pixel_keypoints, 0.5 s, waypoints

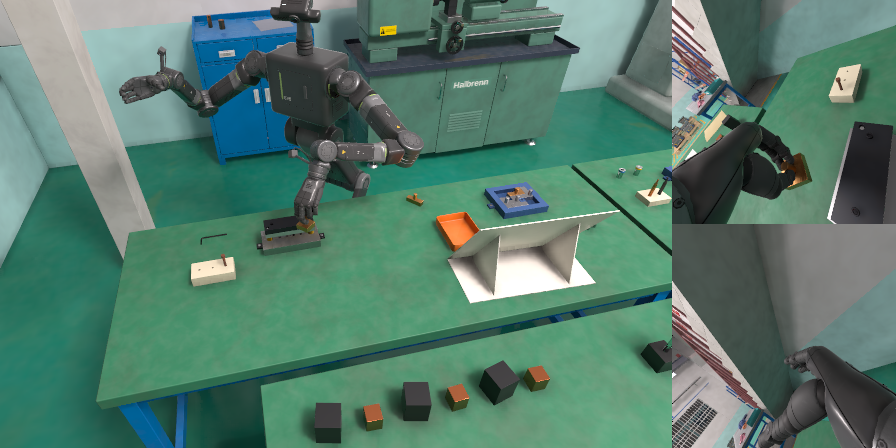R -640 -446 1469, 38 49 -79, -92 17 -34, 96, tips 15 -12 123, 21 106 124, 4 106 125, -13 107 122, -28 104 102. L -98 -19 1425, 0 78 63, 44 -56 70, 5, tips 15 -35 124, 23 -56 125, 6 -54 125, -9 -40 61, -20 -38 55. Base. Camera 1081, -2 -76 -65

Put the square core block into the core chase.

R306285500325296500288300500r500500500 L467444499469488497468491502t501486495i499507498m500507496r500500500l501500500 B461558575
